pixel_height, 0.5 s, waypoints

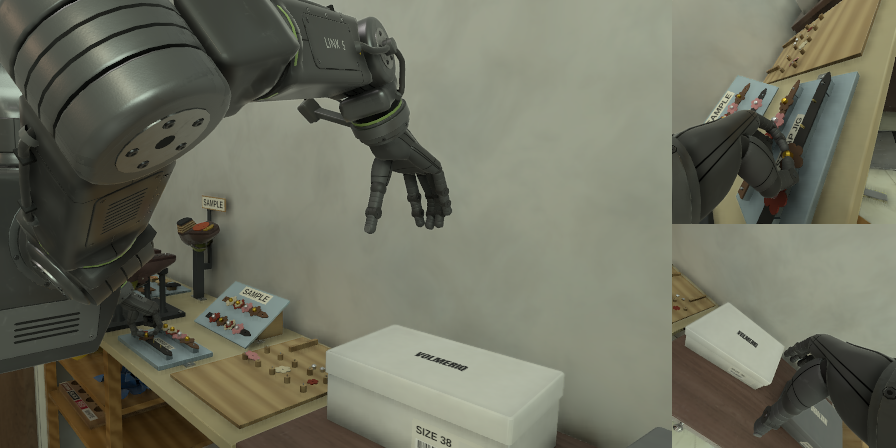R 78 75 614, 0 100 0, 73 0 68, 81, tips 13 -10 103, 18 89 104, 3 90 105, -11 90 102, -24 88 86. L -469 462 1254, 7 99 7, -98 8 -17, 2, tips 15 -27 90, 17 -47 92, 6 -37 52, -9 -36 47, -18 -35 43. Base. Camera 494, 0 13 99, 100 -2 0

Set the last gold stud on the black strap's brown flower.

R398222419500500500500 L147335033499500501504t500503500i500498500m500500500r501501500l501501501 B500500500
